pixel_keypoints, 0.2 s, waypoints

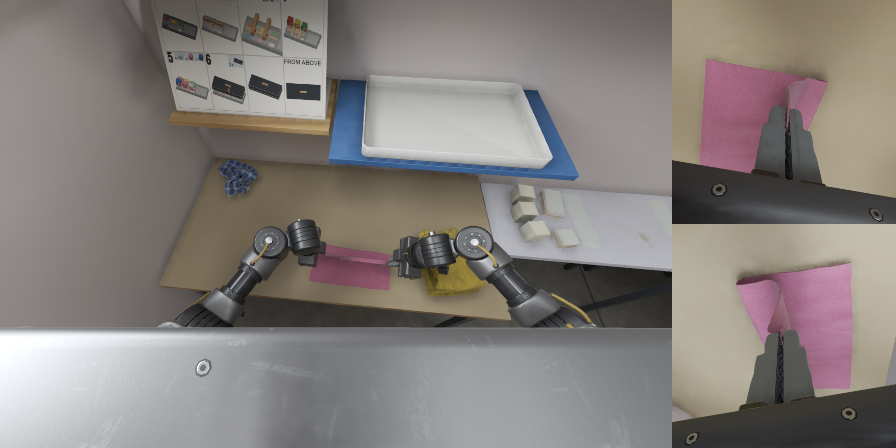R 179 120 803, -29 27 92, -15 94 -32, 2. L -71 91 826, 3 28 96, 12 -96 27, 2. Base. Head 0 60. Camera 1620, 0 -50 -87

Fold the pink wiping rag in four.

R576555512555557511555572506 L472537511477546507477552510 B500500500
